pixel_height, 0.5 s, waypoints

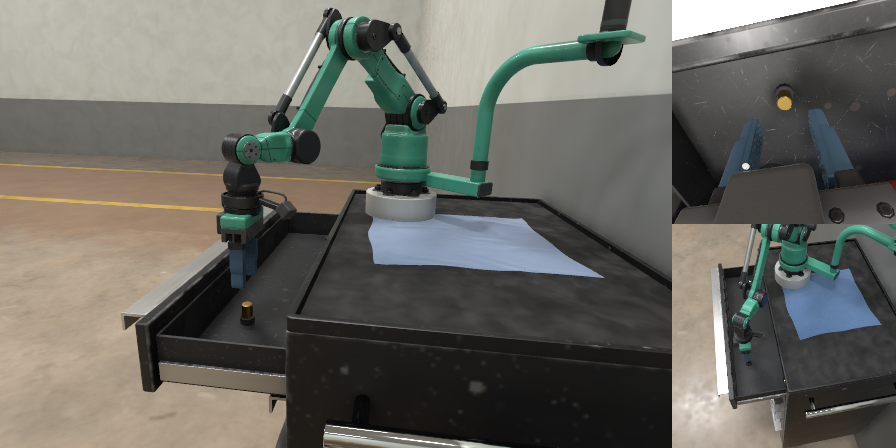R -127 235 553, -1 100 0, 14 0 99, 37. Camera 316, 1 27 96, 100 -3 0

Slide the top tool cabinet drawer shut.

R197245109500500499500
